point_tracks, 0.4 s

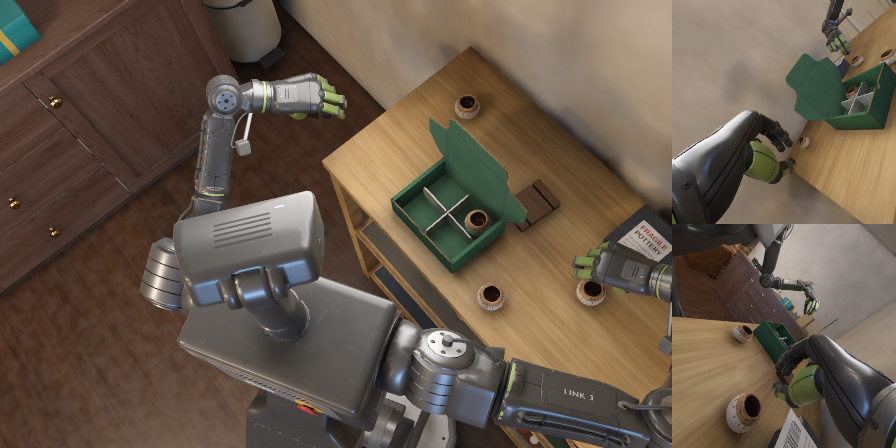R 468 94 1357, -20 5 98, -90 -41 -17, 17, tips 15 31 124, 24 63 125, 6 63 125, -10 40 66, -21 39 60. L -6 -222 1458, 62 10 78, -78 14 61, 16, tips 15 -31 124, 24 -62 125, 6 -62 125, -10 -40 66, -21 -39 60. Base. Camera 1450, -14 -37 -92
0: (625.1, 275.0, 1.240)
1: (595.1, 277.4, 1.360)
2: (578.6, 269.6, 1.354)
3: (0.015, 0.031, 0.124)
4: (0.024, 0.063, 0.125)
5: (0.006, 0.063, 0.125)
6: (-0.010, 0.040, 0.066)
7: (-0.021, 0.039, 0.060)
10: (291.9, 97.8, 1.365)
11: (324.9, 113.9, 1.469)
12: (339.0, 109.7, 1.447)
13: (0.015, -0.031, 0.124)
14: (0.024, -0.062, 0.125)
15: (0.006, -0.062, 0.125)
16: (-0.010, -0.040, 0.066)
17: (-0.021, -0.039, 0.060)
base: (0.000, 0.000, 0.000)

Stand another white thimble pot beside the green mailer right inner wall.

0: (627.1, 283.1, 1.263)
1: (596.7, 285.4, 1.383)
2: (580.7, 277.5, 1.377)
5: (0.006, 0.063, 0.126)
6: (-0.010, 0.040, 0.065)
7: (-0.021, 0.039, 0.059)
10: (291.7, 97.8, 1.365)
11: (324.7, 113.9, 1.469)
12: (338.9, 109.7, 1.447)
14: (0.024, -0.062, 0.126)
15: (0.006, -0.063, 0.125)
